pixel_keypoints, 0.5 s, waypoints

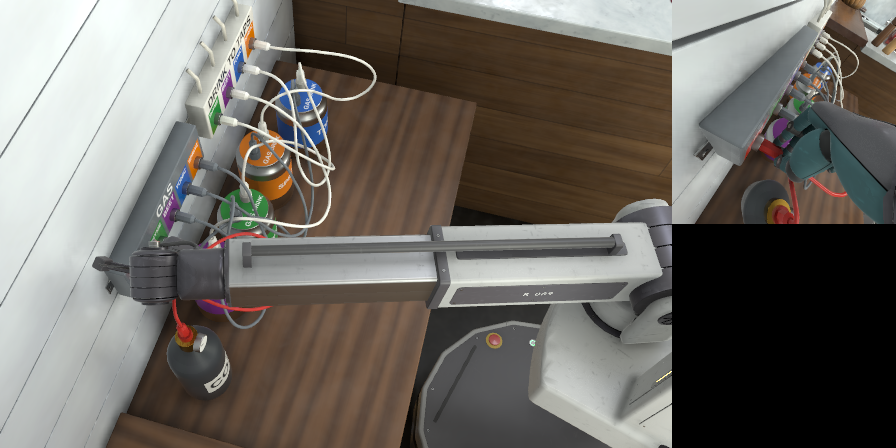R -294 96 1197, -27 56 79, 26 -74 62, 1, tips 10 36 123, 25 57 122, 6 47 123, -8 28 64, -17 31 56. Base. Camera 2155, 0 -49 -87

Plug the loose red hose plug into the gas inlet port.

R336528500327588501331577499t509535480i496485494m499490492r499500502l501500503 B500500500
